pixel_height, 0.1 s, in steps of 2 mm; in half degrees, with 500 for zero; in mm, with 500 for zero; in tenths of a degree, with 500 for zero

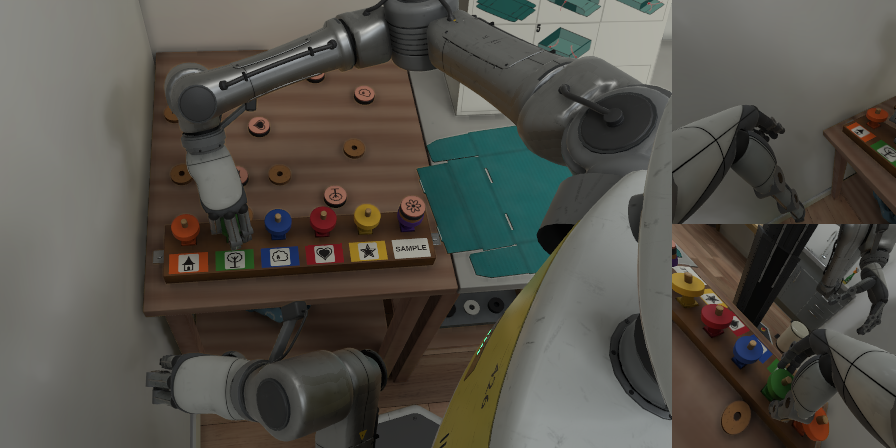R -108 871 517, -1 100 0, 36 0 -93, 49, tips 13 18 134, 26 83 136, 7 84 135, -11 43 71. L -105 791 243, -3 94 35, 100 2 4, 104, tips 9 10 133, 25 -112 135, 6 -113 135, -11 -113 131. Base. Camera 1718, 6 86 51, 100 -7 0

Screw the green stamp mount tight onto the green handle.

R231221424500474499501t500500500m500500499r500500500 L211368463500500500500
